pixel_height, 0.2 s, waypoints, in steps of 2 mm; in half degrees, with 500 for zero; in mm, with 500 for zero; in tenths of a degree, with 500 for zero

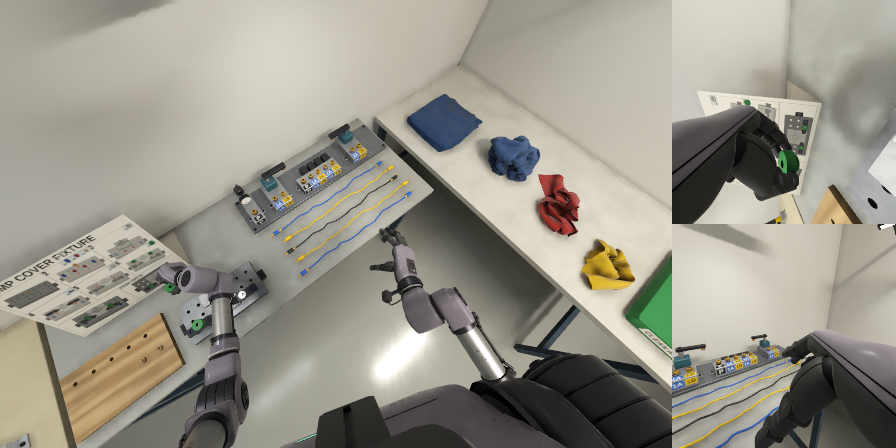R 133 675 176, -48 75 45, 32 -33 89, 96, tips 15 -12 123, 26 105 124, 5 106 125, -16 106 122, -40 102 103. L -559 791 81, -62 62 -48, 55 -9 -83, 29, tips 14 -24 124, 22 -67 125, 5 -68 126, -12 -43 55, -28 -40 51. Base. Camera 1765, 0 93 36, 100 0 0

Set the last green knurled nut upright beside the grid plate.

R378249545 L171285487501500500485t502478494i499511497m500512496r500501500l500500500 B500500500
